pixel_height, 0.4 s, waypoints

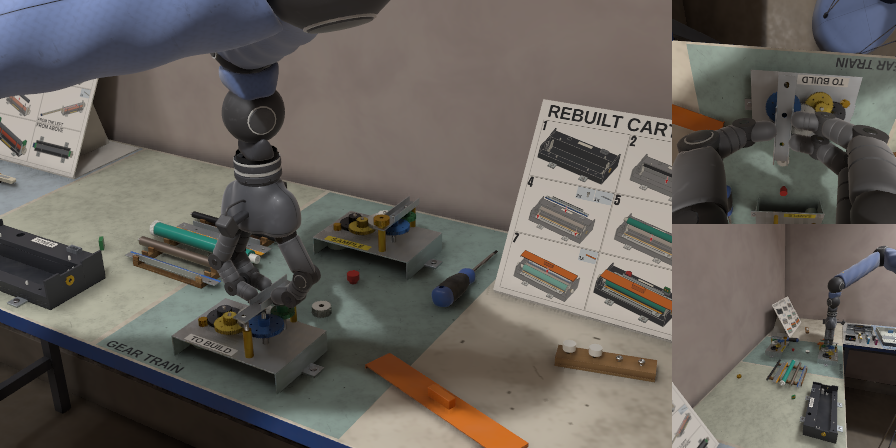R -116 633 1081, 0 100 0, -84 0 55, 14, tips 0 -20 158, 15 17 159, -15 17 159. Base. Camera 727, -2 44 90, 100 4 0

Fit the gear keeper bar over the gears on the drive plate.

R269302087500498499486t500510495i500492496m500491496 B500500500
